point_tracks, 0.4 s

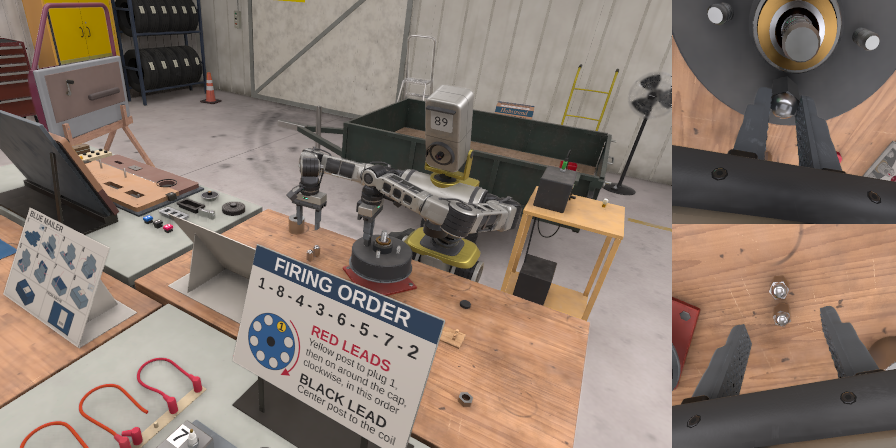R -96 -2 1500, -6 88 47, -89 -26 37, 58. L 107 34 1432, -6 88 47, -42 41 -81, 22. Base. Camera 865, 6 -88 -47
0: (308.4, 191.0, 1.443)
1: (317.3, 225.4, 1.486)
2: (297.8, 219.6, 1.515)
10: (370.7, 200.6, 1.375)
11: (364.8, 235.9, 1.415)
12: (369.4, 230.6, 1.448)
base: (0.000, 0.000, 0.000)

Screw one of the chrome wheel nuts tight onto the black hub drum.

0: (308.4, 190.9, 1.443)
1: (317.2, 225.3, 1.485)
2: (297.8, 219.6, 1.514)
10: (370.7, 201.0, 1.374)
11: (364.0, 237.2, 1.409)
12: (370.2, 229.8, 1.455)
